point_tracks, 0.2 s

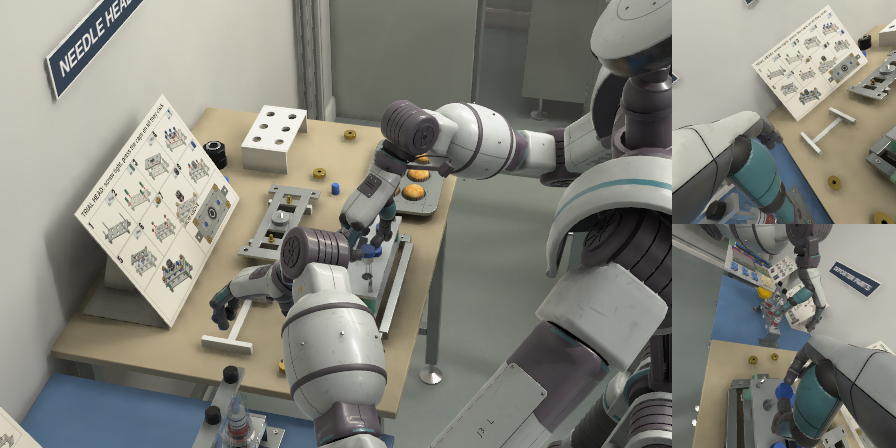R 55 54 1803, -3 78 63, -76 39 -52, 11, tips 24 35 133, 26 78 135, 9 55 79. L -123 178 1647, 2 77 63, 91 25 -34, 119, tips 22 14 152, 30 -130 153, 6 -130 155. Base. Camera 1349, -3 -77 -64
0: (366.9, 201.0, 1.728)
1: (370.1, 248.1, 1.811)
2: (357.8, 254.9, 1.795)
3: (0.024, 0.035, 0.133)
4: (0.026, 0.078, 0.135)
5: (0.009, 0.055, 0.079)
10: (258.2, 274.8, 1.571)
11: (299.5, 337.9, 1.623)
12: (228.1, 314.9, 1.670)
13: (0.022, 0.014, 0.152)
14: (0.030, -0.130, 0.153)
15: (0.006, -0.130, 0.155)
base: (0.000, 0.000, 0.000)

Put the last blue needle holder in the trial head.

0: (367.0, 203.5, 1.732)
1: (367.9, 251.7, 1.812)
2: (360.1, 256.0, 1.802)
3: (0.024, 0.040, 0.131)
4: (0.027, 0.072, 0.133)
5: (0.009, 0.056, 0.080)
14: (0.030, -0.130, 0.154)
15: (0.006, -0.131, 0.155)
